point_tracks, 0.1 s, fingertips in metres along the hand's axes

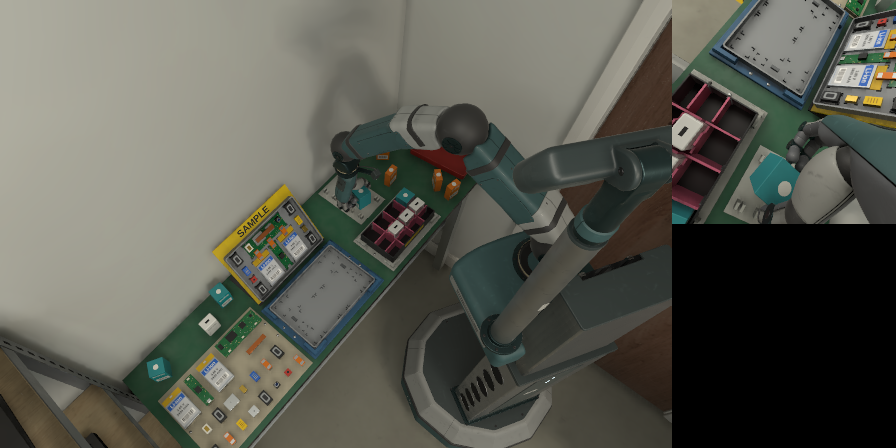R 74 -87 1433, 53 7 84, -61 73 32, 36, tips 12 17 124, 23 66 96, 5 70 102. Base. Camera 2134, -5 -49 -87
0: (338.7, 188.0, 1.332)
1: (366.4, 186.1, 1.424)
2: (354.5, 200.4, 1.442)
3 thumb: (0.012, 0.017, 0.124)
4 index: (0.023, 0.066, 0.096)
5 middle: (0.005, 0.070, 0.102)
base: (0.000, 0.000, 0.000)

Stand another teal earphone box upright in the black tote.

0: (345.5, 180.4, 1.343)
1: (376.7, 190.6, 1.420)
2: (365.7, 197.6, 1.440)
3 thumb: (0.012, 0.025, 0.123)
4 index: (0.023, 0.065, 0.096)
5 middle: (0.005, 0.069, 0.101)
